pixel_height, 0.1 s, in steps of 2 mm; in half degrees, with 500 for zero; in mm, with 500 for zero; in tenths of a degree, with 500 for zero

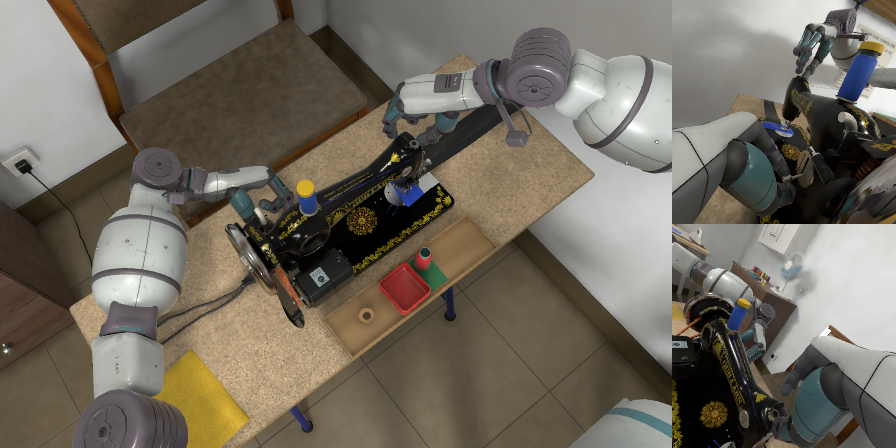R 95 823 533, -23 97 5, -94 -24 23, 18, tips 17 30 153, 23 84 155, 8 54 93. L -131 978 438, 59 63 -51, -71 11 -69, 0, tips 22 -43 153, 24 -71 154, 8 -54 92. Base. Camera 1800, -3 91 41, 100 3 0

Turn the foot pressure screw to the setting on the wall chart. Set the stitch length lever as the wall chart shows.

R407137488500500500487t509503500i500501499m500500500 L284222411500500500501t502480493i503518493m500501496 B500500500
